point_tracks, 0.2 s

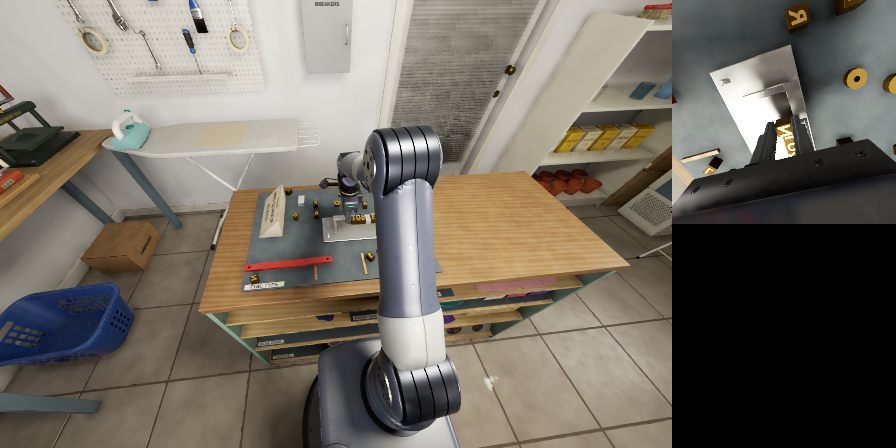R 42 -27 825, 0 66 75, -9 -75 66, 23. Base. Head -6 49. Camera 655, 0 -66 -75
0: (348.0, 190.4, 0.735)
1: (347.2, 219.9, 0.811)
2: (345.8, 211.4, 0.839)
base: (0.000, 0.000, 0.000)
head: (-0.111, 0.849)

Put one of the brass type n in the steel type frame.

0: (348.3, 191.9, 0.742)
1: (347.3, 219.7, 0.822)
2: (346.2, 213.6, 0.843)
